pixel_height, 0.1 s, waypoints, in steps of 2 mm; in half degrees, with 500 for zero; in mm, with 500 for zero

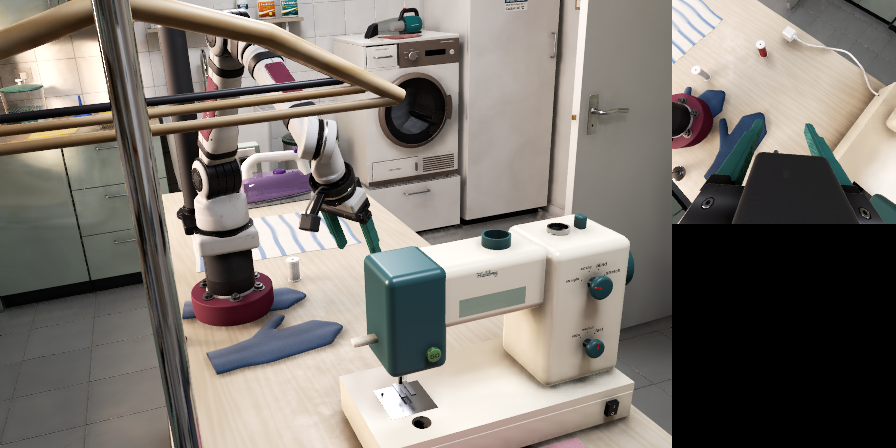R 13 419 982, 22 88 43, 80 9 -59, 60. Camera 1527, -2 36 93, 100 6 0

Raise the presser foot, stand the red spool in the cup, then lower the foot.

R378241539502472497500
